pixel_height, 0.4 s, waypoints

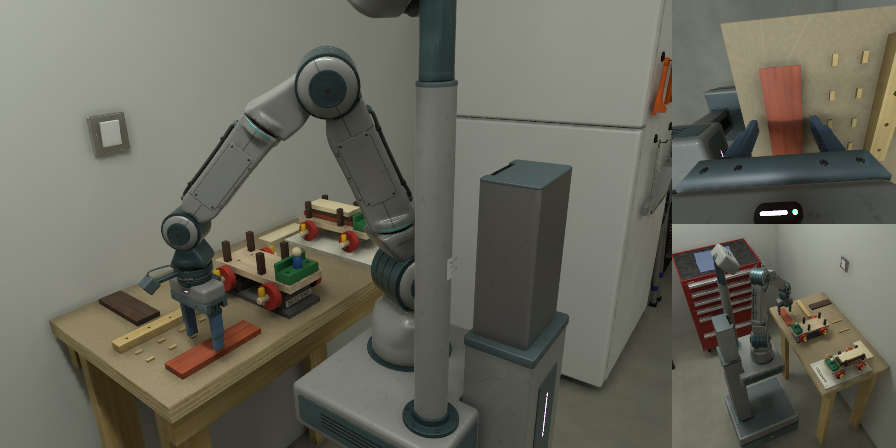R -277 532 853, 1 100 0, -77 0 64, 73. Base. Camera 575, -2 35 94, 100 5 0

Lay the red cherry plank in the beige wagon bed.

R206348015500500501500 B500500500
